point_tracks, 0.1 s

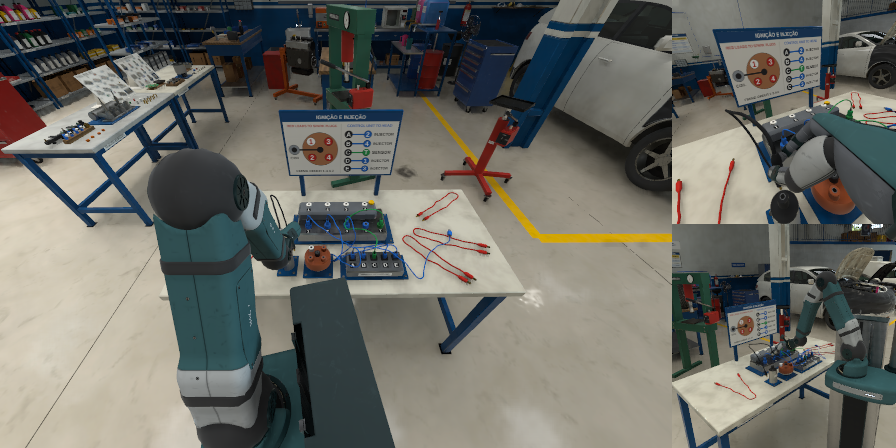R -192 31 842, -52 11 84, 69 -52 50, 3, tips 17 35 124, 16 59 126, 7 45 63. Base. Head -103 45. Camera 1628, 0 -71 -71
0: (293.4, 228.9, 0.740)
1: (277.9, 233.7, 0.836)
2: (283.2, 230.2, 0.847)
3: (0.017, 0.035, 0.124)
4: (0.016, 0.059, 0.126)
5: (0.007, 0.045, 0.063)
base: (0.000, 0.000, 0.000)
head: (-1.793, 0.788)

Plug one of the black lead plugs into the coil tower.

0: (293.3, 228.9, 0.740)
1: (278.2, 233.4, 0.837)
2: (282.8, 230.4, 0.847)
3: (0.018, 0.047, 0.120)
4: (0.018, 0.047, 0.121)
5: (0.007, 0.045, 0.062)
